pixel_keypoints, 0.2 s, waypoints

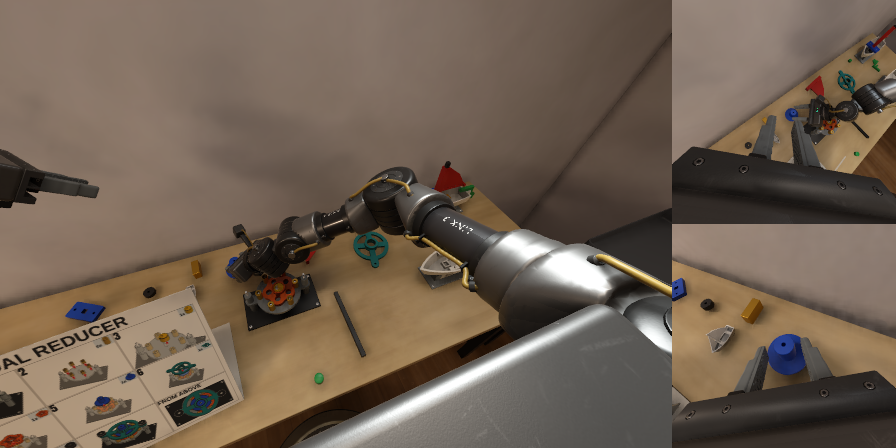R -286 110 767, -65 16 74, 49 -65 57, 46. L -429 -61 451, 31 9 94, 87 37 -33, 23. Base. Camera 712, 0 -66 -75

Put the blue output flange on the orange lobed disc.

R417555520391570517407545517 L139414499255451500241439499 B500500499
